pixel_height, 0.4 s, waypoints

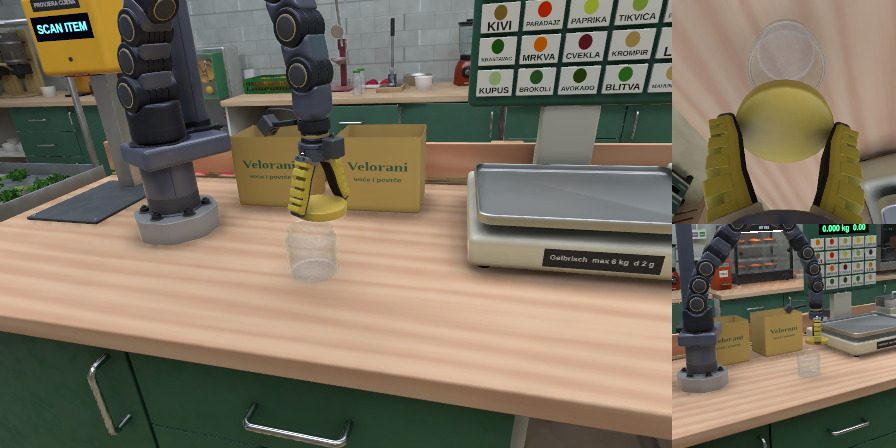R -37 219 581, 0 100 -1, 71 0 71, 61. Camera 352, -3 41 91, 100 6 0

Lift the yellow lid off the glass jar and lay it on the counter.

R372214126500500500490
